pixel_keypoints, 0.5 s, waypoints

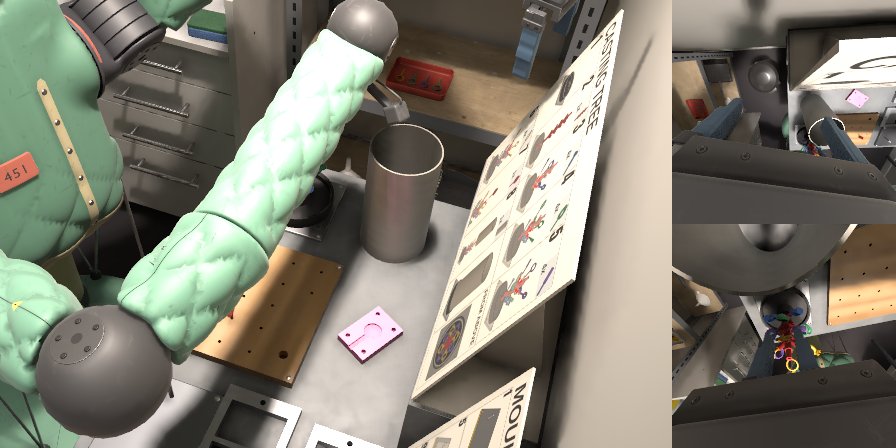R -23 -119 1089, -27 55 79, -34 72 -61, 28. L 268 -231 974, -5 65 76, -58 60 -55, 110. Camera 899, 5 -65 -76

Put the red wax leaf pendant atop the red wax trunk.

R503270461488346465476379464 L731123500682270500725199500
